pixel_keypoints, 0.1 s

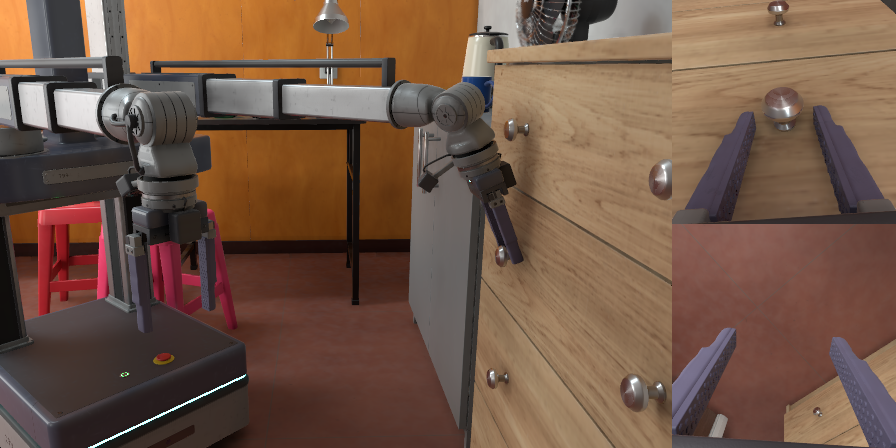R -199 109 742, 0 97 26, 68 -19 70, 80. L 272 40 926, 39 89 25, -3 -26 97, 49. Camera 922, 0 -97 -26

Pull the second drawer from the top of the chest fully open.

R335490500306646500375611500 L646432500667531482674540519
